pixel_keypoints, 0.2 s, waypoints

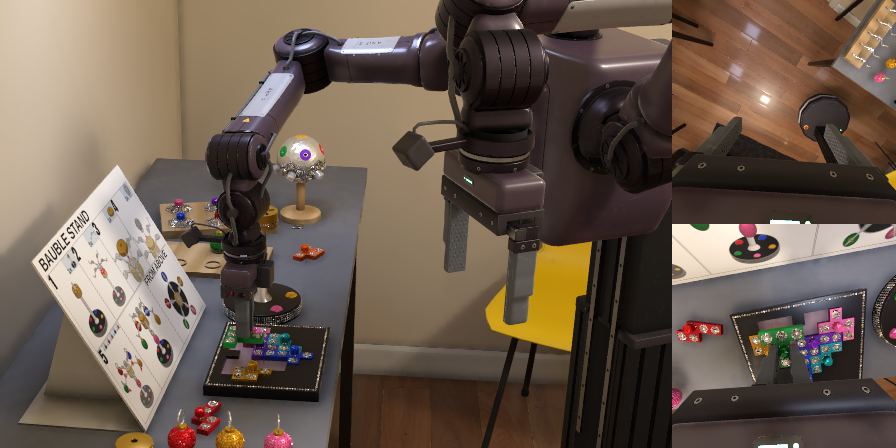R -145 163 1780, -2 93 38, 17 -37 91, 14. L 140 56 1061, -2 93 37, -36 -36 86, 110. Base. Camera 899, 2 -93 -37

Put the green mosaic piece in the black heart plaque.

R405566498404673501407665494 L655408500615548500680629500 B500500500
